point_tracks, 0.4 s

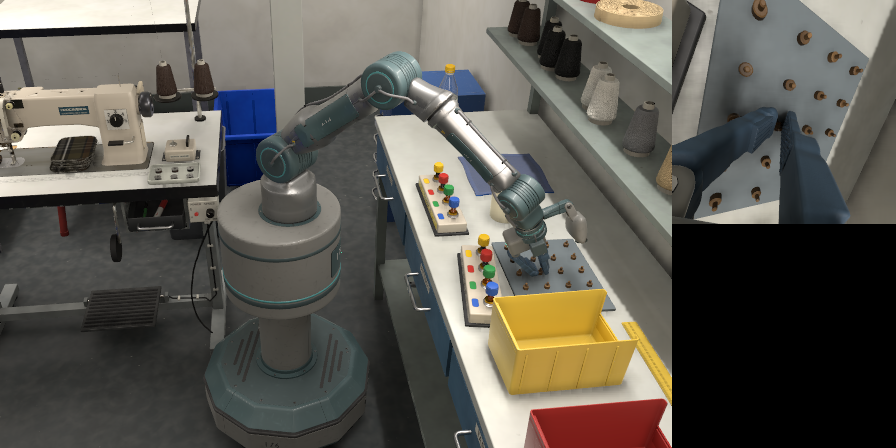R 484 103 1636, 38 64 67, 91 -37 -16, 10. Camera 1025, 0 -83 -56
0: (531.1, 234.6, 1.555)
1: (534.4, 268.9, 1.638)
2: (546.8, 264.2, 1.634)

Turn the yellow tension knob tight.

0: (534.8, 234.2, 1.556)
1: (537.9, 268.5, 1.639)
2: (550.2, 263.8, 1.634)
